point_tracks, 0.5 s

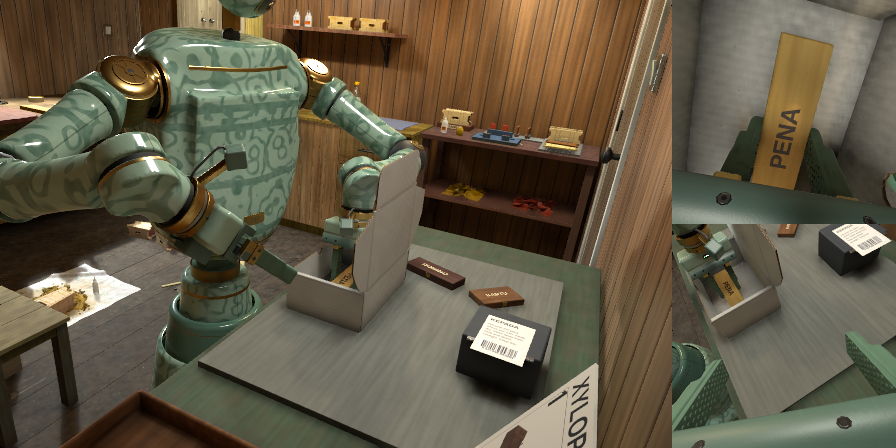R -102 44 671, 54 46 71, 65 31 -69, 110. L 20 114 1020, -14 96 25, -89 -23 40, 39. Base. Camera 519, 7 -93 -37
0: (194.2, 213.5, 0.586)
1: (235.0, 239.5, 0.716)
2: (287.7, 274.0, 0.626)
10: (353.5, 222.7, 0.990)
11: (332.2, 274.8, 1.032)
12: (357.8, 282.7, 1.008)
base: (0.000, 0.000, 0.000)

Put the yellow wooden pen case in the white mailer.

0: (194.3, 213.4, 0.586)
1: (235.1, 239.4, 0.716)
2: (287.8, 273.9, 0.626)
10: (353.1, 227.9, 0.994)
11: (334.1, 280.3, 1.034)
12: (355.2, 286.9, 1.014)
